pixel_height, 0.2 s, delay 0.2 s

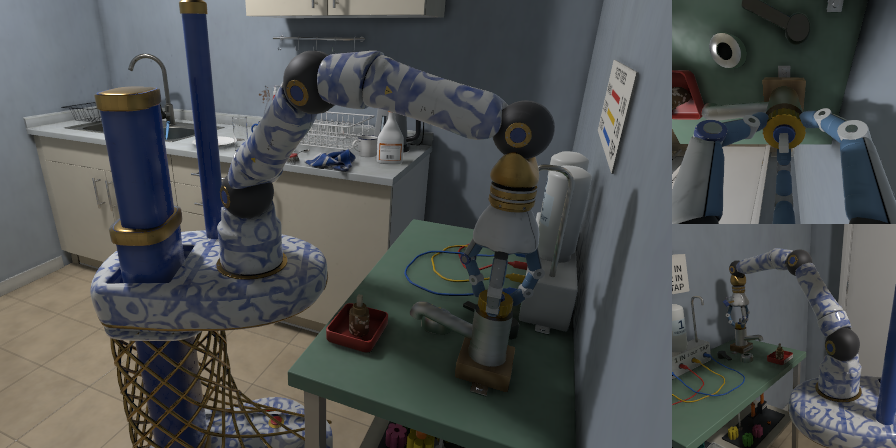R 242 367 594, 0 100 0, 58 0 -81, 41, tips 0 -28 145, 25 14 145, -25 14 145. Base. Camera 501, 0 39 92, 100 -1 0

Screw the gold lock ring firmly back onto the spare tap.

R496299132501605500485t500534481i456479466m542476466 B500500500
